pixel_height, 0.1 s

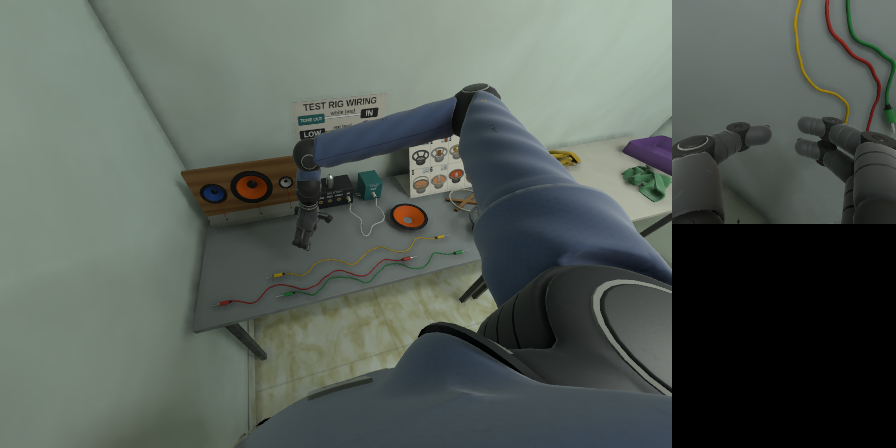R -109 694 546, -10 100 -1, -32 -4 -95, 28, tips 0 -26 159, 15 25 160, -15 24 160. Base. Head -25 48. Camera 768, 0 74 67, 100 0 0

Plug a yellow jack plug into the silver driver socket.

R299246071499481503499t500500500i500500500m500500500 B500500500 E501500
